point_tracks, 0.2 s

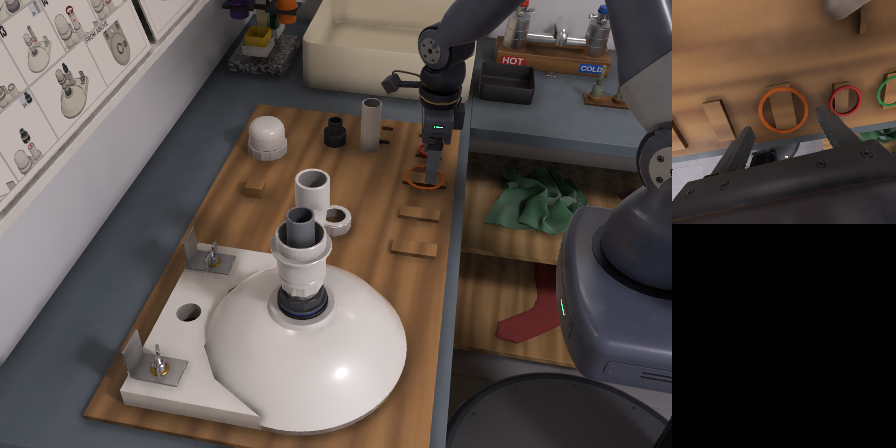R 168 -112 1179, -2 76 65, 9 -65 75, 83. Base. Camera 1494, 2 -76 -65
0: (437.3, 101.2, 1.101)
1: (430.0, 177.7, 1.140)
2: (429.0, 144.0, 1.218)
base: (0.000, 0.000, 0.000)

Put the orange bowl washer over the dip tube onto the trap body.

0: (433.4, 107.0, 1.110)
1: (426.2, 182.7, 1.150)
2: (425.5, 148.9, 1.228)
